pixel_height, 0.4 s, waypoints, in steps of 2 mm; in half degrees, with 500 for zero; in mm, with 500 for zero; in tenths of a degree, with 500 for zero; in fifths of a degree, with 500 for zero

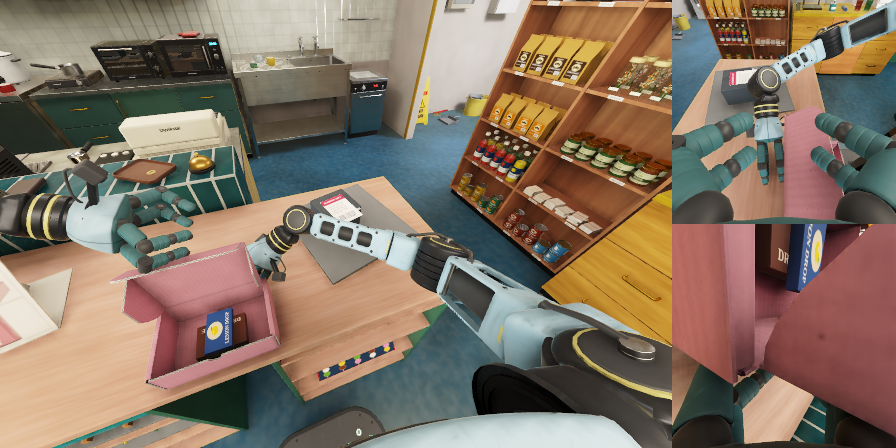R -241 482 281, -73 55 -40, -48 -84 -26, 17, tips 19 -17 131, 19 17 131, -19 16 131, -19 -16 131. L -238 270 257, 83 47 31, 35 0 -94, 52, tips 19 34 117, 19 -34 117, -19 -34 117, -19 34 117. Base. Head -20 45. Camera 1387, 0 71 71, 100 0 0

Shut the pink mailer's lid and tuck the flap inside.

R235281453500500500501t500500500i500501501m500501500r500500500 L195248547499500502499t500500500i500500500m500500501r500500500 B500500500
